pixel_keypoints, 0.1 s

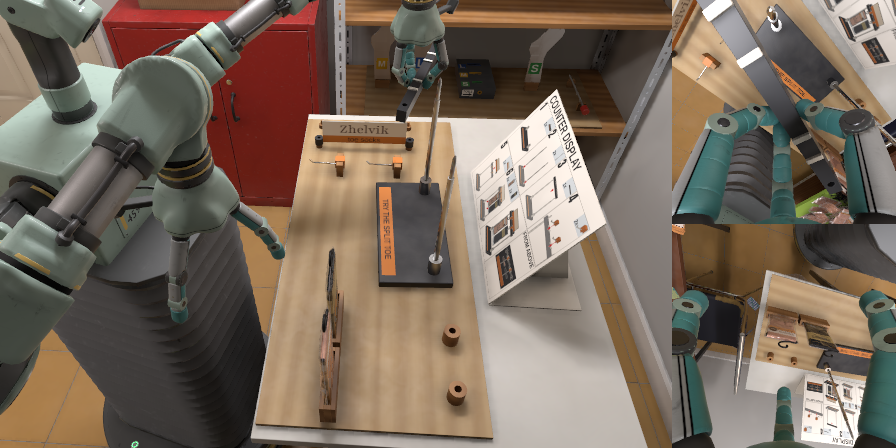R -156 46 660, 2 68 73, 33 -69 64, 142, tips 0 -82 147, 71 41 147, -71 41 147. L 152 -277 1001, 7 68 73, 94 21 -28, 13, tips 0 21 147, 9 -7 144, -8 -7 144. Base. Camera 1730, -2 -68 -73

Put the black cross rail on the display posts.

R357451499 L604206440606299450594298444t500480491i499512496m500513496 B500500500
